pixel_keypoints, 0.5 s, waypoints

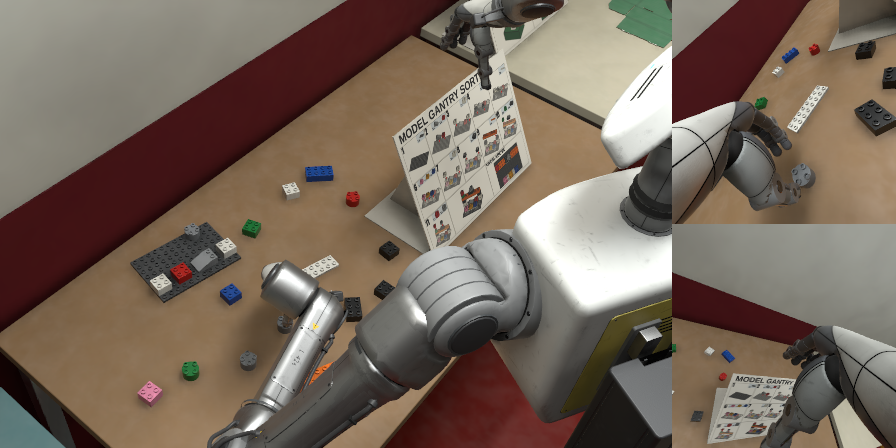R 223 -279 1368, -6 67 74, -37 -70 61, 104, tips 9 -10 133, 25 112 135, 7 113 135, -11 113 131. L -97 162 1528, -7 67 74, 18 74 -65, 45, tips 14 -20 134, 26 -81 135, 7 -81 135, -11 -43 72. Base. Camera 1306, 7 -67 -74

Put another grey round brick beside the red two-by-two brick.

R641166501 L452570503452650502448606504t500501500i500499500m500501500r500500500 B500500500
